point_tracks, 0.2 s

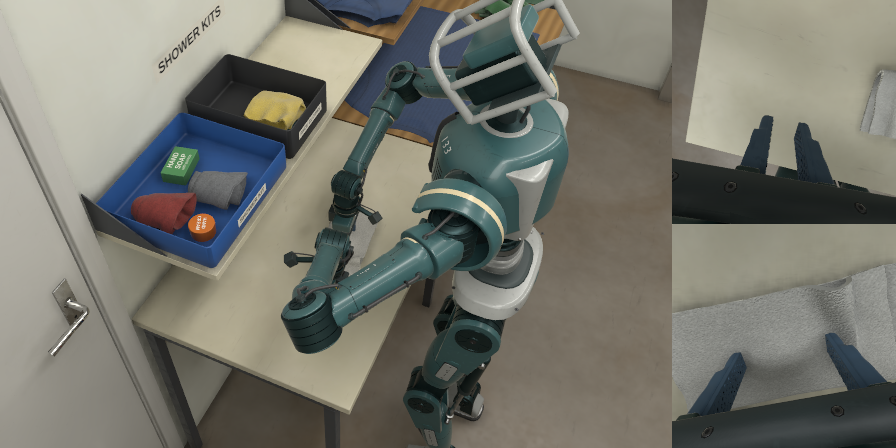R 29 42 1879, 2 66 75, -29 72 -63, 84. L -30 170 1606, -11 62 78, 34 -71 61, 24. Base. Camera 2255, -1 -65 -76
0: (345.6, 208.3, 1.789)
1: (351.2, 224.5, 1.912)
2: (340.2, 253.0, 1.847)
10: (327.4, 267.8, 1.512)
11: (325.3, 289.9, 1.619)
12: (318.5, 304.9, 1.592)
base: (0.000, 0.000, 0.000)

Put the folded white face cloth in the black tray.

0: (345.6, 209.3, 1.792)
1: (351.2, 225.5, 1.915)
2: (340.2, 254.0, 1.850)
10: (327.5, 267.8, 1.512)
11: (325.3, 289.9, 1.619)
12: (318.6, 304.9, 1.592)
